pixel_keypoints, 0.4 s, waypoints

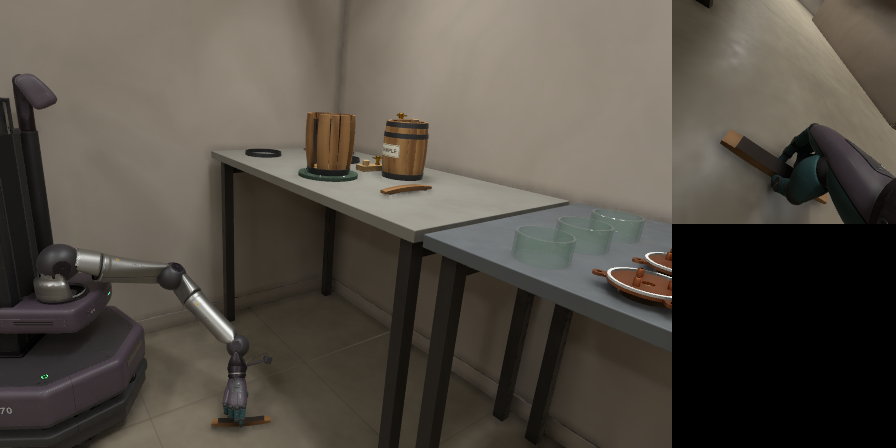R -314 648 1427, -6 95 29, 15 30 -94, 9, tips 15 30 124, 16 63 126, 6 44 69, -9 40 61, -20 39 55. Base. Camera 1073, 6 -95 -29

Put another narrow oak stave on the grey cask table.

R405733494405775491404782497t502518495i502483494m500500497r500500497l500501497
